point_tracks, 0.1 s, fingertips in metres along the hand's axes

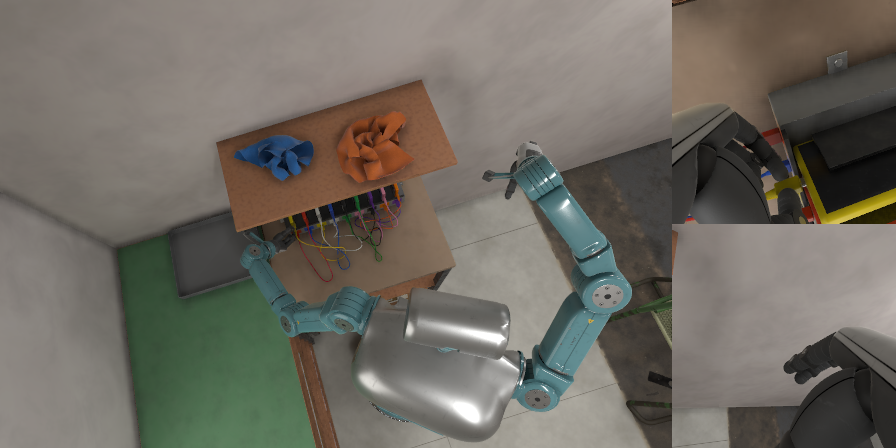R 433 -122 1063, 9 33 94, 39 -88 27, 96, tips 15 -12 123, 21 106 124, 4 106 125. L -150 18 1666, 72 -66 21, -11 -41 -91, 4, tips 17 -33 106, 18 -60 109, 7 -45 62. Base. Camera 1653, -9 -33 -94
0: (530.7, 148.1, 0.950)
1: (507.8, 193.3, 1.047)
2: (521.0, 152.4, 1.079)
3 thumb: (0.015, -0.012, 0.123)
4 index: (0.021, 0.106, 0.124)
5 middle: (0.004, 0.106, 0.125)
10: (271.5, 249.1, 1.640)
11: (294.7, 226.5, 1.655)
12: (295.9, 229.0, 1.677)
13 thumb: (0.017, -0.033, 0.106)
14 index: (0.018, -0.060, 0.109)
15 middle: (0.007, -0.045, 0.062)
base: (0.000, 0.000, 0.000)

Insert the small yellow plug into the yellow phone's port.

0: (530.7, 148.2, 0.950)
1: (507.8, 193.3, 1.047)
2: (521.0, 152.5, 1.078)
10: (272.1, 250.5, 1.640)
11: (296.3, 228.8, 1.651)
12: (297.6, 231.5, 1.675)
13 thumb: (0.017, -0.032, 0.106)
14 index: (0.017, -0.061, 0.109)
15 middle: (0.007, -0.045, 0.064)
